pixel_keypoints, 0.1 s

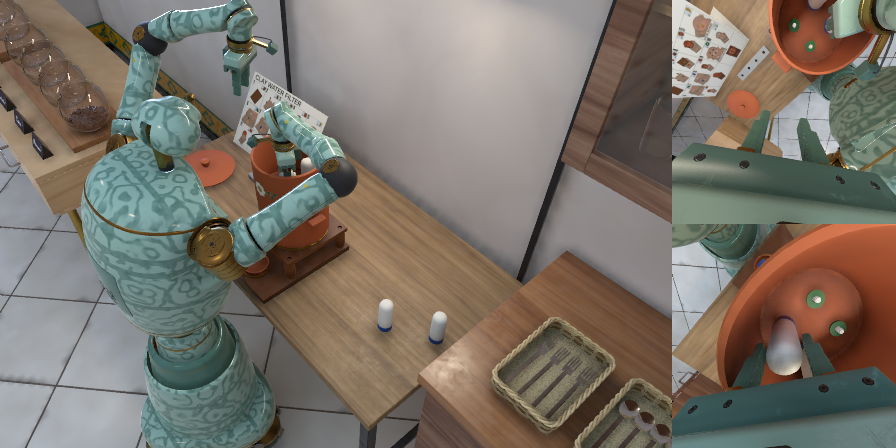R -141 -130 1626, 1 69 72, -19 -71 68, 50. L -263 -382 1570, -10 67 74, -32 68 -66, 39. Base. Camera 1429, -1 -70 -72

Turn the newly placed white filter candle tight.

R447382500452440503449422497 B500500500
